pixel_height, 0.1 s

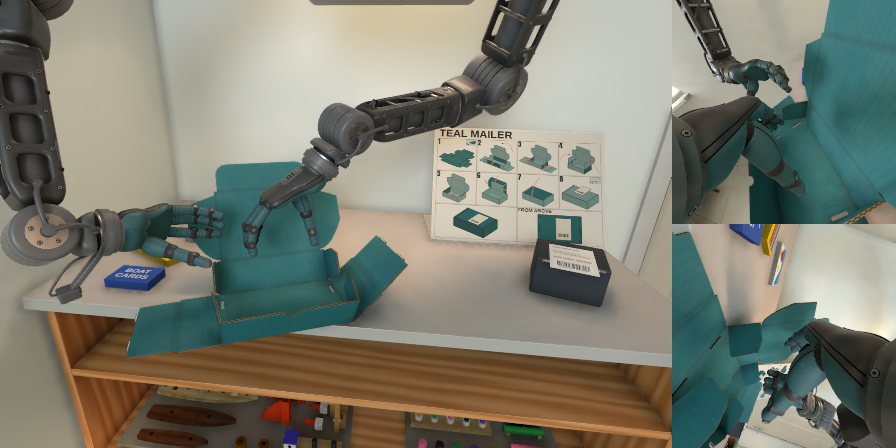R -202 262 571, 94 30 15, -14 -4 99, 96, tips 15 -12 123, 21 106 124, 4 106 125, -12 107 121. L -87 274 614, -1 100 -4, 95 2 31, 95, tips 15 9 124, 21 -102 125, 4 -102 125, -12 -102 122. Base. Camera 387, 1 36 93, 100 -2 0

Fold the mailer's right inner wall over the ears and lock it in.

R209244125t500500500i500500500m500500499r500500500 L283244107500500500501t500499500i500501500m500500500r500500500 B500500500
